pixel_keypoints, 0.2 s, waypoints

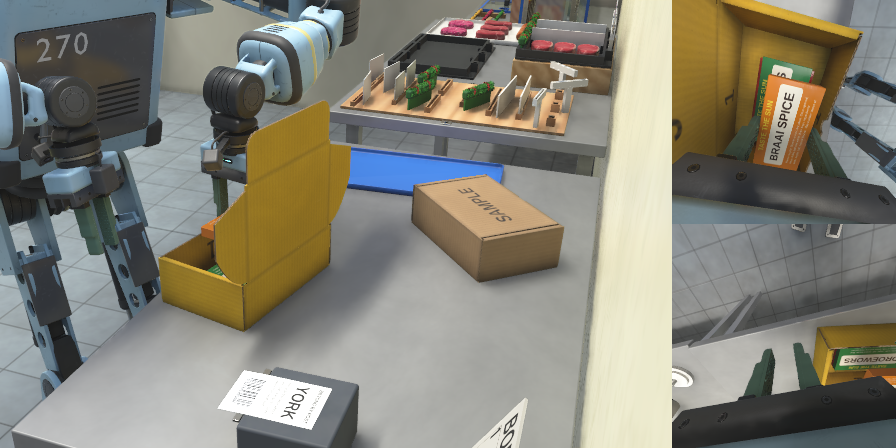R -340 26 1136, 16 93 33, 36 -37 86, 26. L -154 -11 1256, -1 89 46, -86 -25 45, 60. Base. Camera 659, 2 -90 -44

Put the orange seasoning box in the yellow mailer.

R246408500 L404397504389491503425508505 B500500500
